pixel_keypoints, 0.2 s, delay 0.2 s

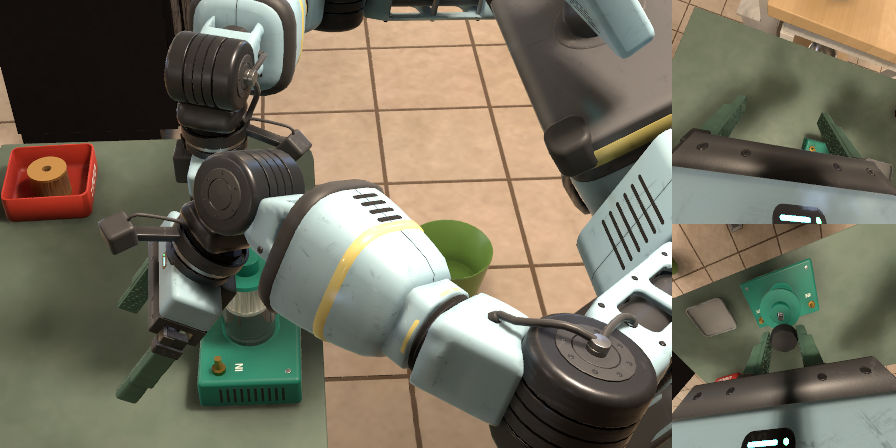R -122 6 1153, 0 74 67, -4 67 -74, 35. L -189 110 970, -56 66 49, -13 -66 74, 100. Base. Camera 1786, 0 -74 -67

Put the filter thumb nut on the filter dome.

R389383502399490500394532505 L361551500 B500500500
